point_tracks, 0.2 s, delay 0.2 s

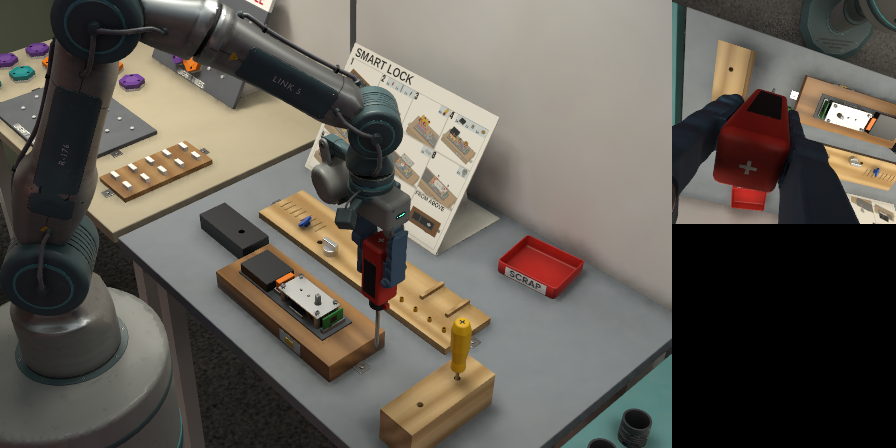R 50 60 1375, 0 79 61, -66 -46 60, 41. Camera 1158, -1 -80 -61
0: (370.1, 198.1, 1.302)
1: (382.2, 272.4, 1.357)
2: (354.6, 252.8, 1.393)

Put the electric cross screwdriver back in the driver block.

0: (413.6, 231.1, 1.250)
1: (422.8, 305.7, 1.307)
2: (397.5, 288.0, 1.338)
